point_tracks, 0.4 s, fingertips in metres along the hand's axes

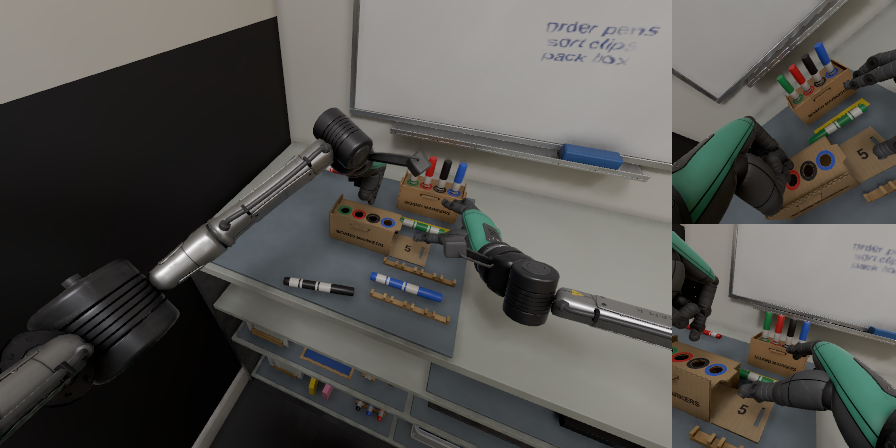R 204 23 573, -31 19 93, 36 -88 30, 79, tips 59 23 122, 25 117 119, 6 118 124, -10 40 86, -20 39 68. L 69 -49 588, 2 67 74, -40 69 -61, 0, tips 21 -44 80, 17 -48 125, 6 -43 75, -10 -40 66, -23 -39 59. Base. Head -2 36. Camera 490, 0 -72 -69
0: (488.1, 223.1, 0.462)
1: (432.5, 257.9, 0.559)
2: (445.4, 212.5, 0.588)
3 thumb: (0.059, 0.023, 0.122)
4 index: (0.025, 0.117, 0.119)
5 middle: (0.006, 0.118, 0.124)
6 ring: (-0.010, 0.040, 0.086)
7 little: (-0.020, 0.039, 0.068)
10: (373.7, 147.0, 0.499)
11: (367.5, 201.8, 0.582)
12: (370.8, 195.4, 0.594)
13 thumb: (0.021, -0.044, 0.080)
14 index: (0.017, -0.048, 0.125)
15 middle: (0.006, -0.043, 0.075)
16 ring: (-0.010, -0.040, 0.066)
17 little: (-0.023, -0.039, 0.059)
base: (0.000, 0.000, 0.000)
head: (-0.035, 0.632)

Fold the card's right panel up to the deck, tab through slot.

0: (488.1, 223.1, 0.462)
1: (435.8, 246.1, 0.566)
2: (442.3, 223.3, 0.581)
3 thumb: (0.061, 0.100, 0.076)
4 index: (0.027, 0.142, 0.099)
5 middle: (0.004, 0.152, 0.103)
6 ring: (-0.017, 0.140, 0.102)
7 little: (-0.041, 0.116, 0.092)
10: (373.6, 147.1, 0.499)
11: (367.5, 201.8, 0.582)
12: (370.8, 195.5, 0.594)
13 thumb: (0.022, -0.044, 0.080)
15 middle: (0.007, -0.043, 0.074)
